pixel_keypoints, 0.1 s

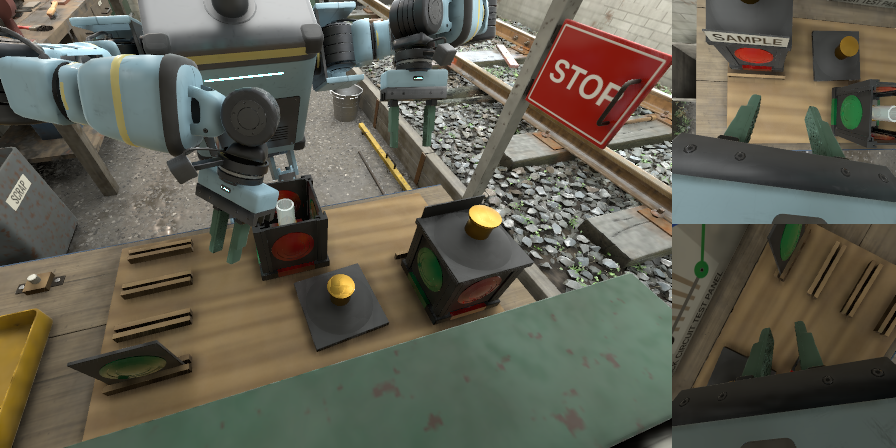R -173 40 477, -31 88 37, -85 -43 32, 27. L 144 -161 588, 3 95 30, -99 6 -11, 55. Base. Camera 578, 3 -68 -73

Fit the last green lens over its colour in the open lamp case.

R384456434374576441357549452 L576272499 B500500500
